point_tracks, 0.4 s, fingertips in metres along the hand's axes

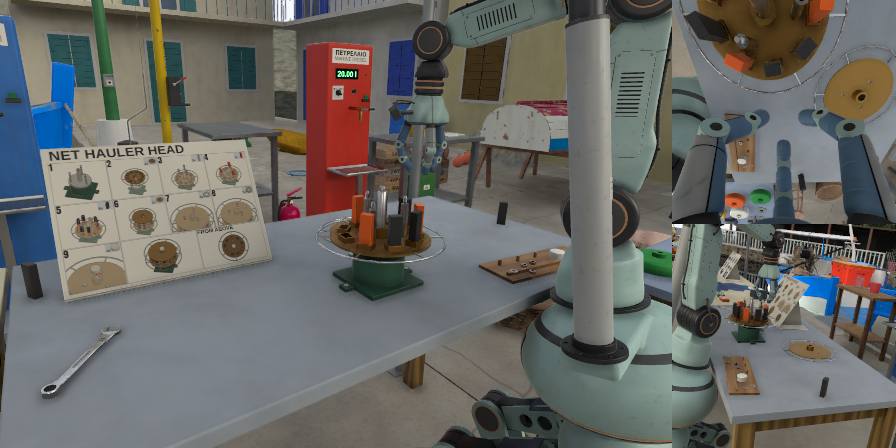R 189 -129 948, -3 94 33, -7 -33 94, 39, tips 0 -28 147, 24 14 146, -24 13 146. Base. Camera 403, 2 -95 -31
0: (426.1, 108.1, 0.908)
1: (424.4, 167.2, 0.920)
2: (417.6, 161.7, 0.976)
3 thumb: (0.000, -0.028, 0.147)
4 index: (0.024, 0.014, 0.146)
5 middle: (-0.024, 0.013, 0.146)
base: (0.000, 0.000, 0.000)

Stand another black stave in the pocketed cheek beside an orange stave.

0: (436.1, 116.3, 0.996)
1: (433.6, 170.0, 1.008)
2: (428.6, 164.8, 1.064)
3 thumb: (0.000, -0.027, 0.146)
5 middle: (-0.024, 0.014, 0.146)
